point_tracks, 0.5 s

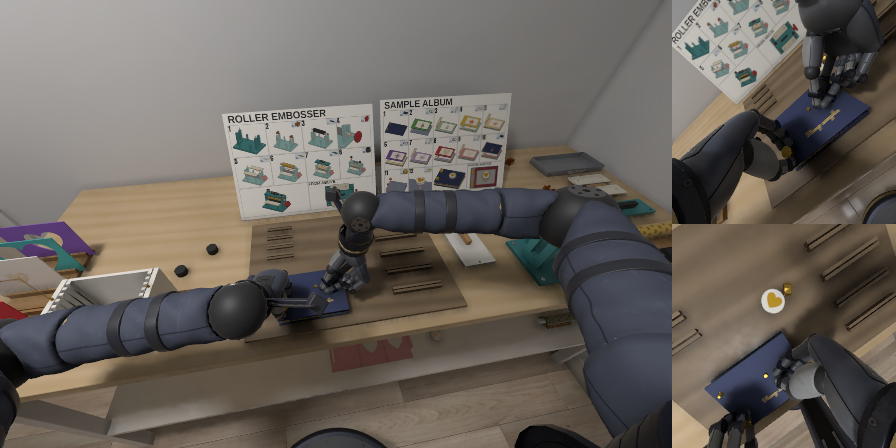R -21 139 600, -63 73 27, 62 27 74, 0, tips 16 40 124, 24 50 125, 5 46 123, -9 41 61, -21 40 55. L -112 174 563, 2 70 71, 3 71 -70, 15, tips 14 -31 125, 23 -61 125, 6 -62 126, -10 -40 66, -22 -39 59. Base. Head -10 46. Camera 575, 0 -70 -72
0: (361.0, 247.6, 0.568)
1: (322.9, 284.6, 0.592)
2: (328.6, 285.4, 0.607)
3: (0.016, 0.040, 0.124)
4: (0.024, 0.050, 0.125)
5: (0.005, 0.046, 0.123)
6: (-0.009, 0.041, 0.061)
7: (-0.021, 0.040, 0.055)
10: (271.2, 273.3, 0.478)
11: (280.9, 313.4, 0.551)
12: (282.8, 297.8, 0.576)
13: (0.014, -0.031, 0.125)
14: (0.023, -0.061, 0.125)
15: (0.006, -0.062, 0.126)
16: (-0.010, -0.040, 0.066)
17: (-0.022, -0.039, 0.059)
base: (0.000, 0.000, 0.000)
head: (-0.175, 0.799)

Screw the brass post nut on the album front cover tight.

0: (361.0, 248.5, 0.570)
1: (322.9, 285.4, 0.594)
2: (328.6, 286.2, 0.609)
3: (0.016, 0.044, 0.123)
4: (0.023, 0.048, 0.125)
5: (0.006, 0.050, 0.125)
6: (-0.010, 0.041, 0.061)
7: (-0.021, 0.040, 0.054)
10: (272.5, 272.8, 0.478)
11: (282.5, 309.5, 0.557)
12: (282.3, 300.9, 0.571)
13: (0.016, -0.038, 0.123)
14: (0.024, -0.058, 0.125)
15: (0.006, -0.059, 0.125)
16: (-0.010, -0.041, 0.064)
17: (-0.021, -0.040, 0.057)
